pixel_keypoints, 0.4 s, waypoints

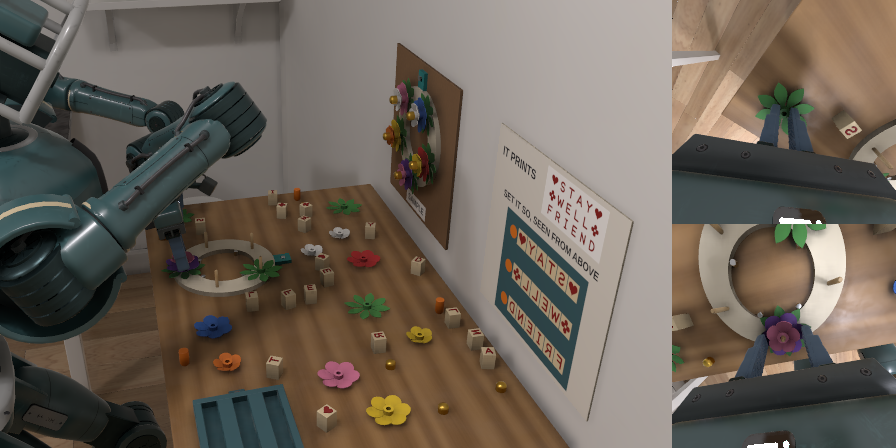R -285 58 1376, 15 84 51, 27 46 -84, 48. L -339 -24 1576, -2 88 48, 70 35 -62, 13. Base. Camera 753, 1 -88 -48

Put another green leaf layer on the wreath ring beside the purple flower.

R329446476345518478349547477 L334380486342464487336457485 B500500500
